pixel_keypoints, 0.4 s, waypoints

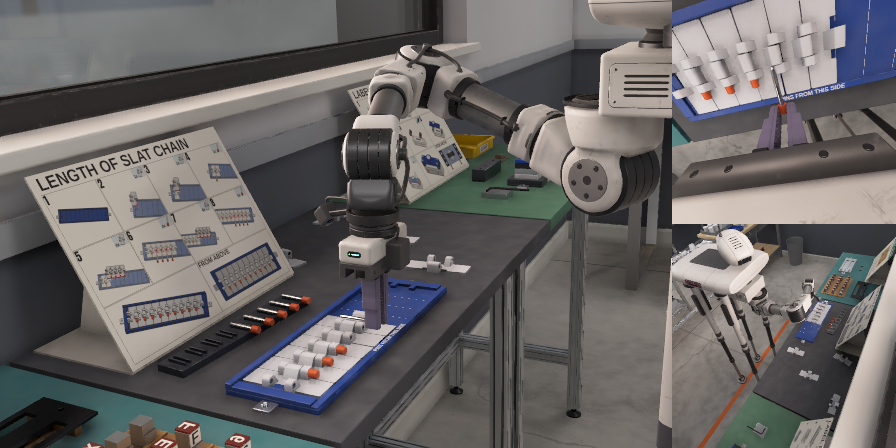R 54 126 1067, 4 96 28, 48 -26 84, 10. Base. Camera 477, -5 -96 -28

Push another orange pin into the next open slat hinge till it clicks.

R553544501554673505560664497 B500500500
